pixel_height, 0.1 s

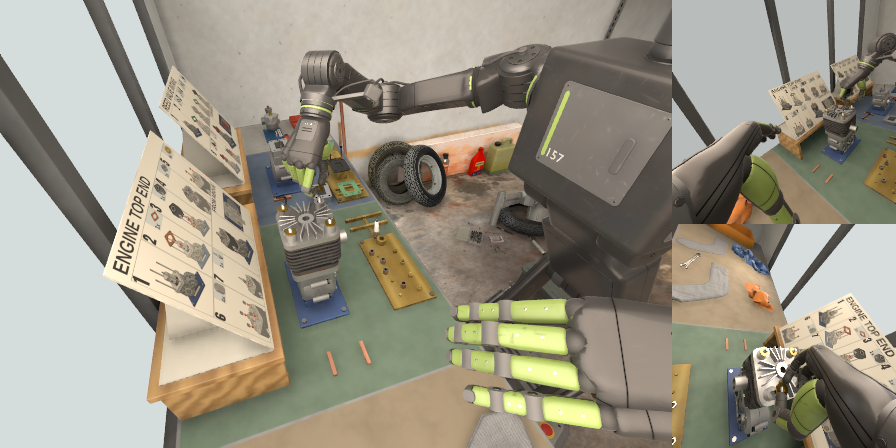R -54 356 521, 1 100 1, -37 1 -93, 7, tips 19 31 107, 18 61 109, 7 45 63, -10 43 56, -22 42 51. L 163 264 145, -19 86 47, 96 27 -10, 96, tips 8 30 114, 22 -117 119, 4 -118 124, -14 -119 117, -38 -123 85. Base. Camera 623, -3 65 76, 100 4 0

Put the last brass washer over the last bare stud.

R317192262501500499493t499507496i502491495m500499500r500500500l500500500 L533338359t500500500i500500500r500500500l500499500
